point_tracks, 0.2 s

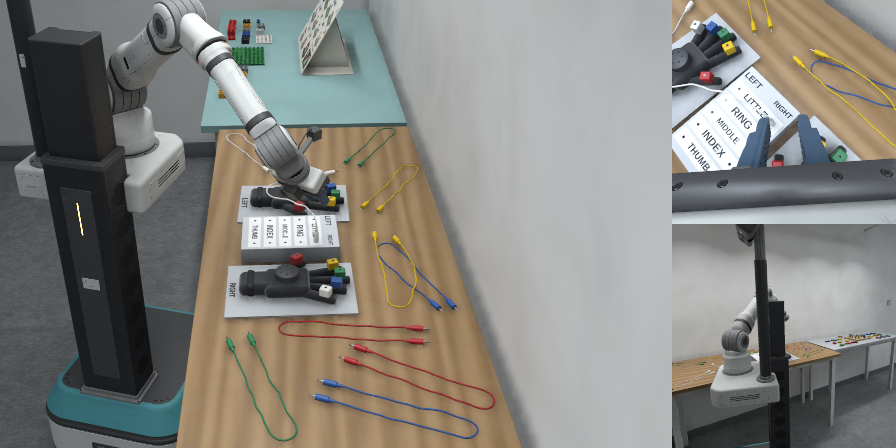R -41 -58 1802, 35 42 84, 81 31 -49, 28. Base. Camera 1051, 1 -86 -51
0: (295.3, 171.1, 1.701)
1: (307.6, 193.4, 1.814)
2: (325.2, 199.9, 1.790)
base: (0.000, 0.000, 0.000)

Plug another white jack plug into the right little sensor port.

0: (313.1, 162.6, 1.735)
1: (329.3, 179.0, 1.850)
2: (344.3, 188.7, 1.824)
